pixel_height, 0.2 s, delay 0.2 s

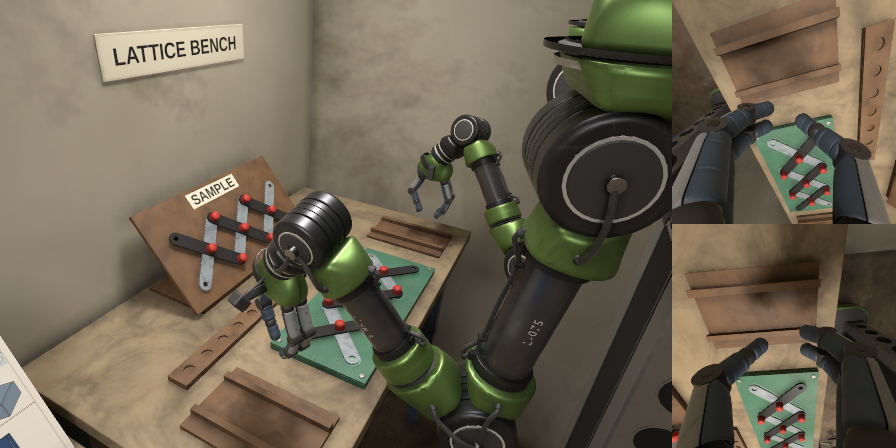R 275 517 1073, 1 100 0, 89 -1 -45, 35, tips 0 -26 145, 12 25 146, -12 26 147. L -59 487 524, 2 100 0, -67 1 74, 24, tips 0 21 145, 12 -19 146, -12 -20 146. Base. Camera 613, 2 47 88, 100 -5 0

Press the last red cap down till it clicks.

done
